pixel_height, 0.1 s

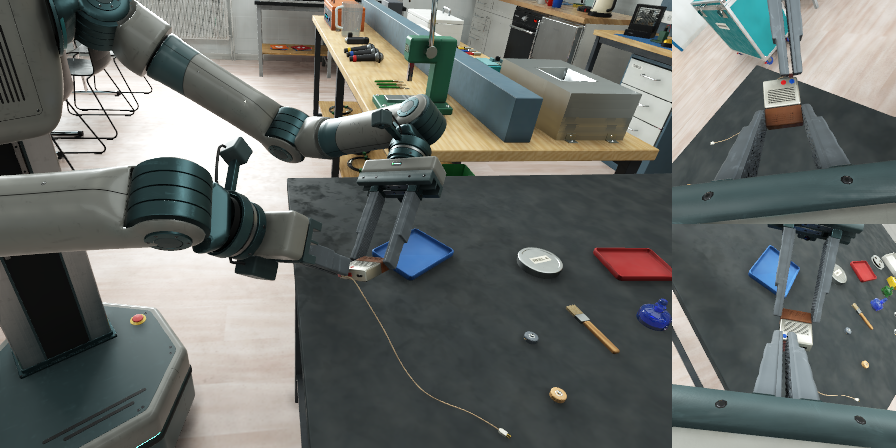R 21 371 474, 63 62 48, 77 -38 -51, 5. L 78 387 516, -30 53 -79, -78 34 53, 45. Camera 498, 3 54 84, 100 -5 0

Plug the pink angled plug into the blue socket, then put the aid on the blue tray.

R335263127501499499495 L371257112498501501490
